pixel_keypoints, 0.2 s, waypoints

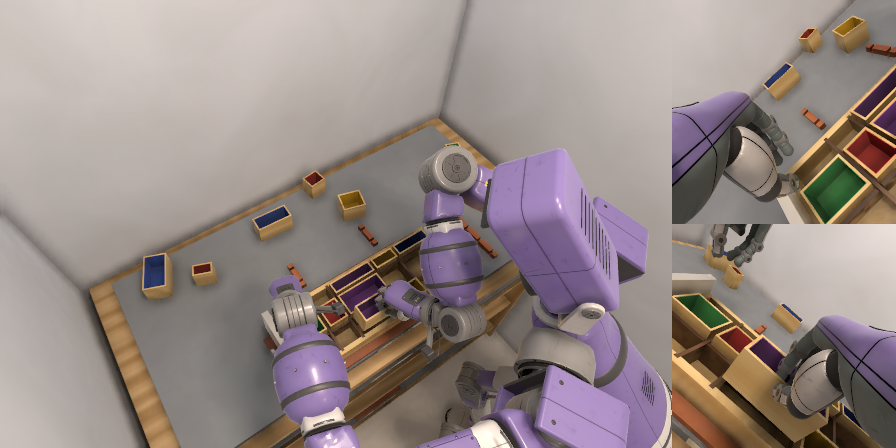R 120 200 1045, -19 40 90, -70 -70 16, 0, tips 17 44 121, 21 59 124, 4 56 122, -10 40 67. L -91 187 997, 0 59 81, 32 77 -55, 20, tips 14 -29 124, 21 -66 126, 4 -62 126, -10 -40 66. Base. Camera 1104, 0 -58 -81

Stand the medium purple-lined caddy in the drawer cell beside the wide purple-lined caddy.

R567611509553634508547625508t502513494i500492497m500494497r500500500 L454585500461634502456615499t500500500r500501501 B500500500
